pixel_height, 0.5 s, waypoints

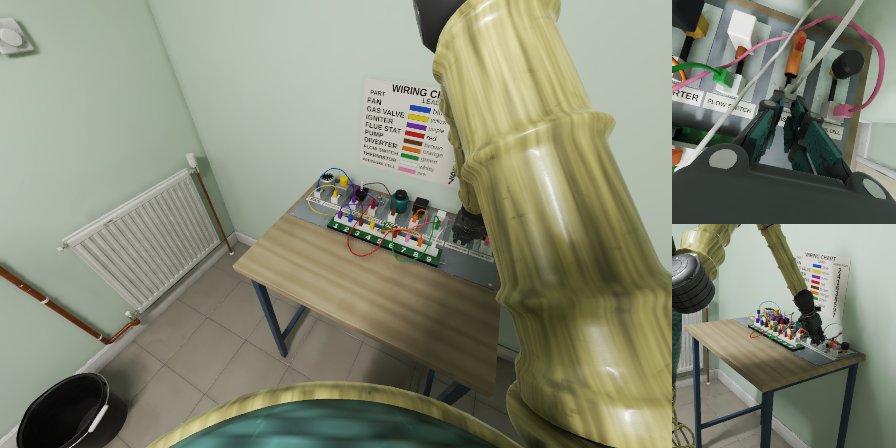R 411 623 592, 24 87 44, 88 0 -47, 12. Base. Camera 685, 0 69 72, 100 0 0

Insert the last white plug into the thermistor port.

R460236057500500500495 B500500500
